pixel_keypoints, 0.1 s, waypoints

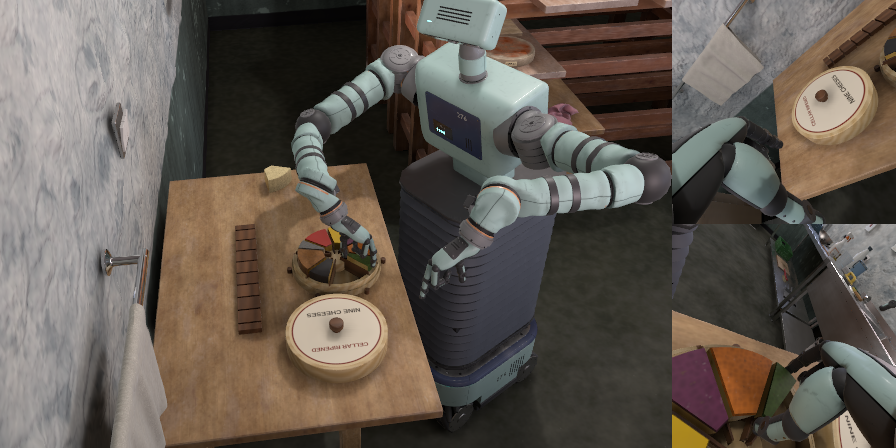R 49 78 1542, 1 79 61, 88 29 -38, 37, tips 13 9 104, 13 79 106, 5 37 53. L 205 119 1292, 2 78 62, 89 -30 35, 55, tips 13 6 104, 13 -85 105, 6 -37 62. Base. Camera 1098, -2 -78 -62

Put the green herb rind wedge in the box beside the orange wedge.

R520487500507543501532556499t500498500i500502500m500500500 L609519500622580501587602499t500501500i500500500m500500500 B500500500
